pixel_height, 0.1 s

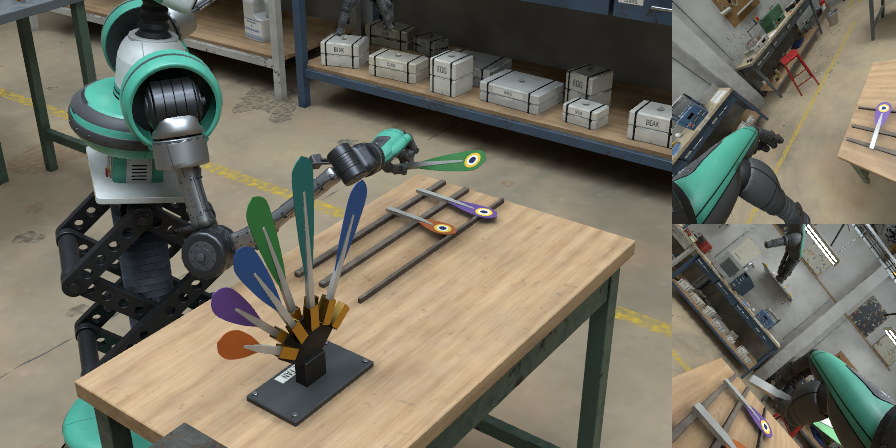R 104 858 1824, 49 75 44, 31 -62 72, 7, tips 15 36 124, 24 58 126, 6 57 126, -10 40 59, -20 38 54. L 37 664 2137, 0 100 0, -96 0 -29, 96, tips 15 12 123, 21 -106 124, 4 -106 125, -13 -107 122, -28 -104 102. Base. Camera 1015, -2 48 88, 100 4 0

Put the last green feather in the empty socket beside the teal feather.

R393169166485504490493t502520492i498491497m500489495r499500500l501500500 L364027351 B500500500
